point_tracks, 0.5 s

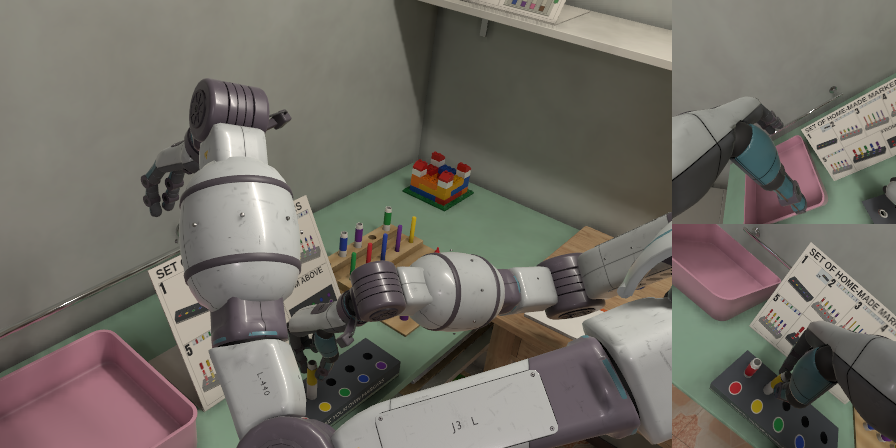R -47 272 1307, -4 84 54, -84 -32 44, 6, tips 22 37 153, 24 72 155, 9 56 79. L -224 -7 1074, -5 84 54, 77 38 -52, 119, tips 22 14 152, 30 -130 154, 6 -130 154. Base. Camera 1050, 6 -84 -54
0: (311.5, 317.5, 1.243)
1: (315.9, 368.9, 1.301)
2: (304.6, 363.2, 1.313)
3: (0.022, 0.037, 0.153)
4: (0.024, 0.072, 0.155)
5: (0.009, 0.056, 0.079)
10: (186.8, 149.6, 1.010)
11: (221.8, 235.9, 1.038)
12: (163.3, 202.4, 1.110)
13: (0.022, 0.014, 0.152)
14: (0.030, -0.130, 0.154)
15: (0.006, -0.130, 0.154)
base: (0.000, 0.000, 0.000)

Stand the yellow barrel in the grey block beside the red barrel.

0: (310.8, 329.2, 1.258)
1: (313.9, 378.8, 1.318)
2: (305.3, 374.4, 1.327)
3: (0.024, 0.047, 0.151)
4: (0.026, 0.061, 0.152)
10: (186.9, 149.5, 1.009)
11: (221.8, 235.8, 1.038)
12: (163.3, 202.3, 1.110)
